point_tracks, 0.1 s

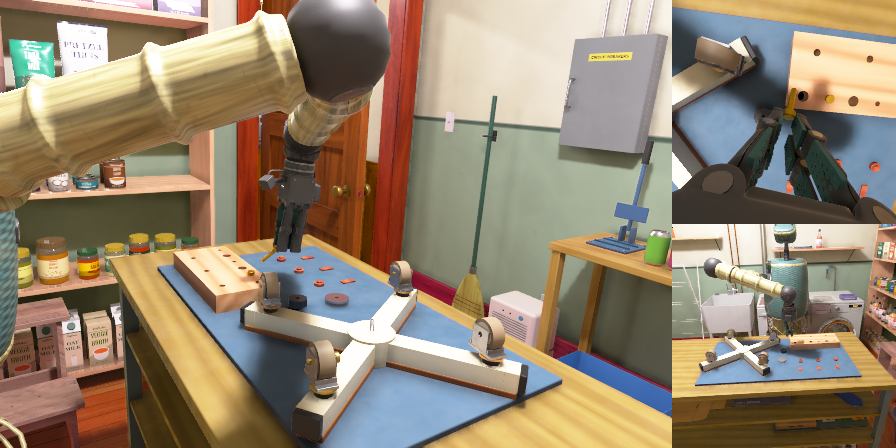R -103 38 1046, -17 97 20, -37 -25 89, 14. Base. Camera 449, 5 -97 -25
0: (295.2, 185.5, 1.023)
1: (288.9, 243.4, 1.031)
2: (284.2, 238.9, 1.062)
base: (0.000, 0.000, 0.000)

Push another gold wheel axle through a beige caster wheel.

0: (314.7, 192.3, 1.011)
1: (298.4, 248.6, 1.017)
2: (295.4, 245.8, 1.035)
